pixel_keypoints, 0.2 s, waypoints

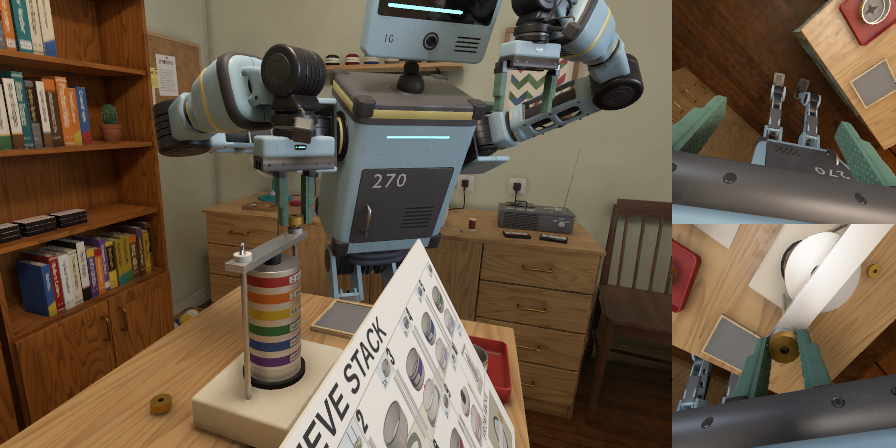R -63 -12 625, -2 97 25, -89 9 -44, 27. L 389 -245 846, -2 97 25, -95 6 -29, 110. Base. Camera 421, 2 -97 -25

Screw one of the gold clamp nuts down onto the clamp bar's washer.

R457369500469487487446487512 L692231500 B500500500
